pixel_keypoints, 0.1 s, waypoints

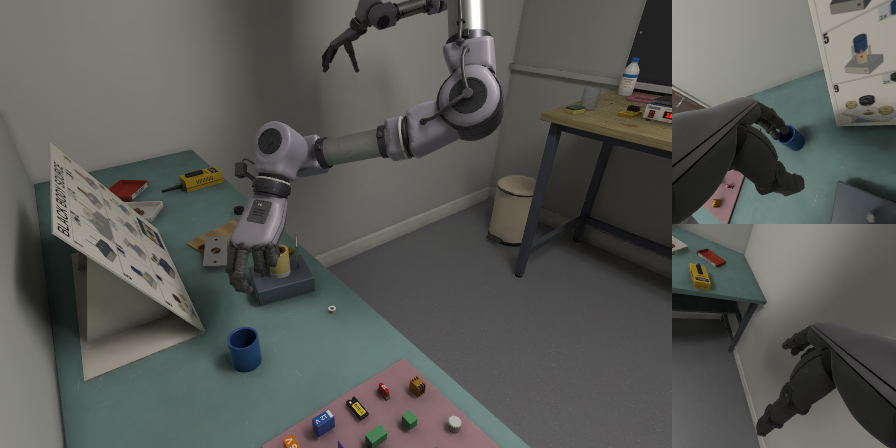R 18 -563 1484, 2 86 51, -97 -11 23, 96, tips 15 -12 123, 26 105 124, 5 106 125, -16 106 122, -40 102 103. L -142 85 721, 2 86 51, 36 -48 80, 64, tips 15 -7 124, 24 -86 125, 5 -86 125, -11 -40 66, -27 -37 59. Base. Camera 564, -2 -86 -51

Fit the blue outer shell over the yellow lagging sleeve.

R503213500519268500489267500 L400517450423583460396633447t500500500i500500500m500500500r500500500l500500500 B500500500
